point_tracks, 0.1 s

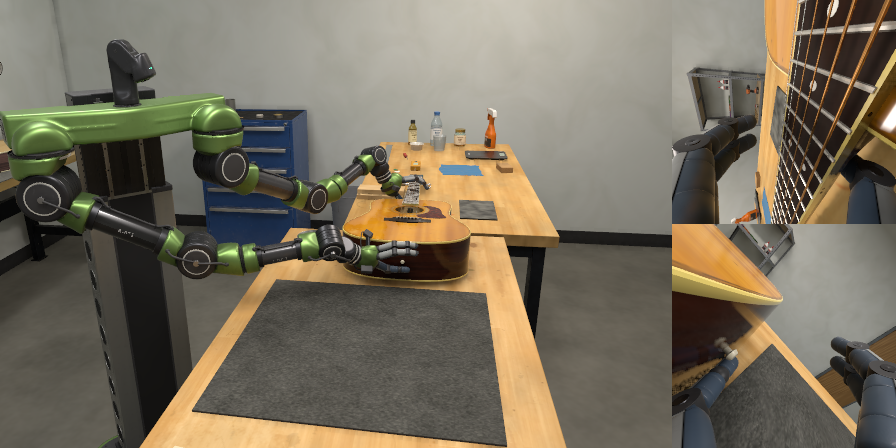R 201 100 1584, 100 6 5, 7 -53 -85, 101, tips 0 -60 145, 12 59 147, -12 59 147. L 317 -108 2142, 93 35 15, -38 87 31, 59, tips 0 39 146, 12 -38 147, -12 -37 147. Camera 741, -2 -94 -34
0: (364.4, 256.6, 1.579)
1: (403.5, 268.9, 1.636)
2: (411.2, 248.3, 1.533)
3: (0.000, -0.060, 0.145)
4: (0.012, 0.059, 0.147)
5: (-0.012, 0.059, 0.147)
10: (390.3, 182.9, 2.124)
11: (414.9, 203.6, 2.154)
12: (423.8, 184.9, 2.130)
13: (0.000, 0.039, 0.146)
14: (0.012, -0.038, 0.147)
15: (-0.012, -0.037, 0.147)

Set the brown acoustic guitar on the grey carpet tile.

0: (364.4, 256.5, 1.579)
1: (403.5, 268.8, 1.636)
2: (411.2, 248.1, 1.533)
3: (0.000, -0.060, 0.146)
10: (390.8, 182.9, 2.124)
11: (415.3, 203.7, 2.154)
12: (424.3, 184.9, 2.129)
13: (0.000, 0.038, 0.146)
15: (-0.012, -0.038, 0.147)
